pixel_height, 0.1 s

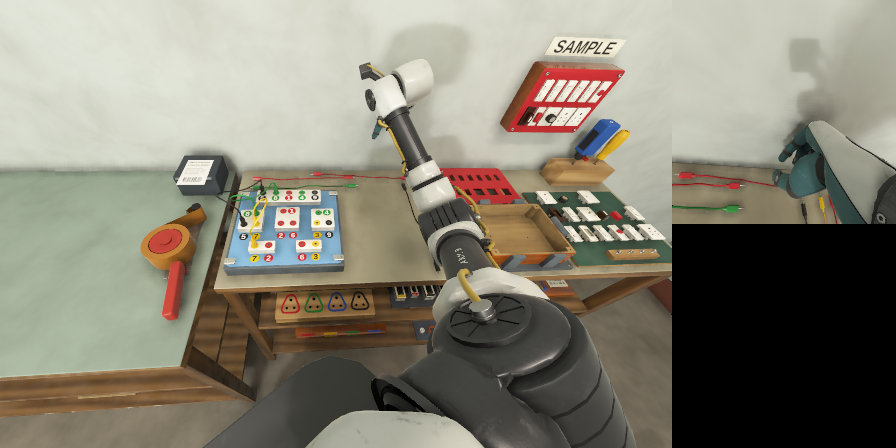R 137 397 689, -25 96 8, 29 0 96, 5, tips 15 33 124, 16 62 126, 6 44 75, -10 40 67, -22 39 59. Base. Head -38 46. Camera 578, 4 77 64, 100 -5 0

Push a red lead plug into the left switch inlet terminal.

R376132177500499498501t500500500i500500499m500500500r500500500l500500501 B500500500
